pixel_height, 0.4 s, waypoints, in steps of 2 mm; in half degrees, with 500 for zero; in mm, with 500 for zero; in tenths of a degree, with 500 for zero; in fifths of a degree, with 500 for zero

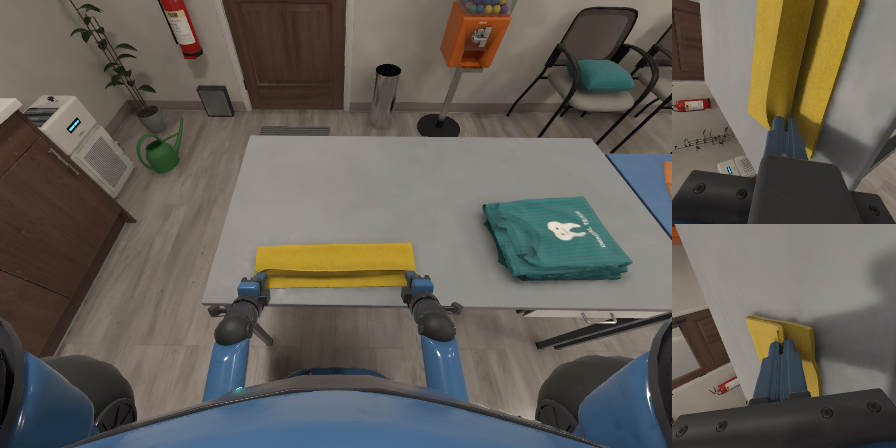R 222 759 325, 0 59 81, -1 81 -59, 3. L -222 757 319, 1 58 81, 0 81 -58, 2. Base. Head 0 56. Camera 1565, 0 83 56, 100 0 0

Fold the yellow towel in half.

R410276404496500500518 L260278404496500501519 B500500500 E499500
